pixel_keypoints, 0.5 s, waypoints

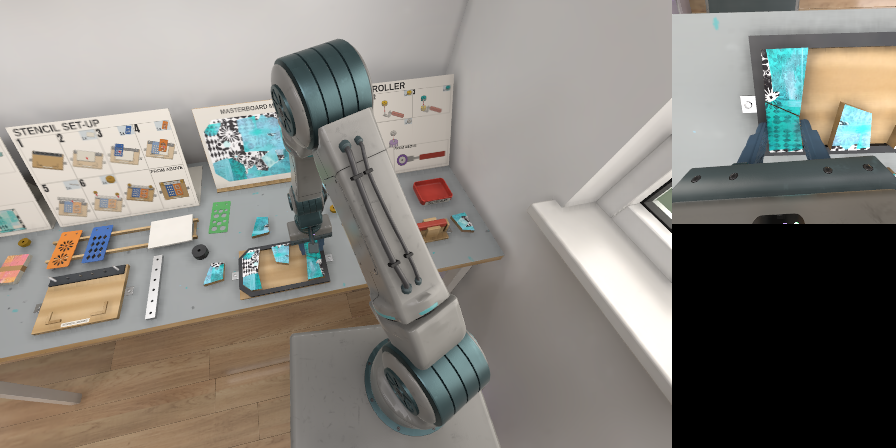R -70 70 856, -1 58 82, -96 22 -16, 42. Base. Camera 1564, 0 -58 -82

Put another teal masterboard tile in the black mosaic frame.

R472499500487530502462539499 B500500500
